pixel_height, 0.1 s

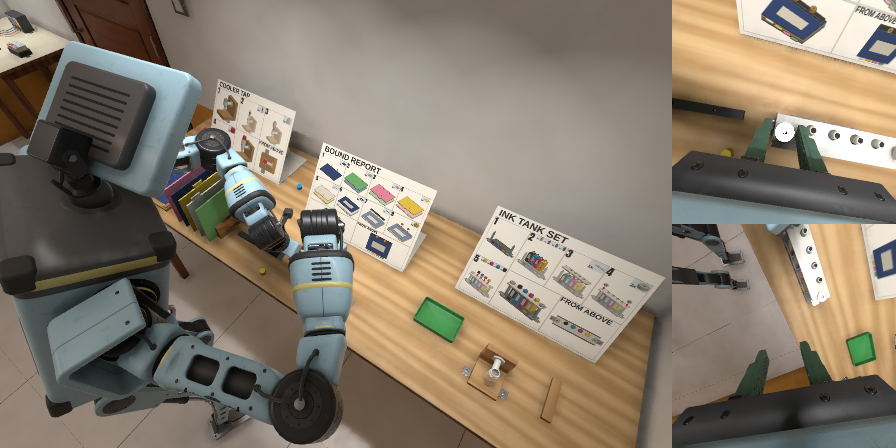R -34 746 433, 0 100 0, 73 0 68, 44. L -133 926 646, 26 91 34, 82 -2 -57, 33. Base. Camera 1037, 0 77 63, 100 1 0

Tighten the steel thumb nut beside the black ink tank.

R322281292 L294251111490500507500 B500500500
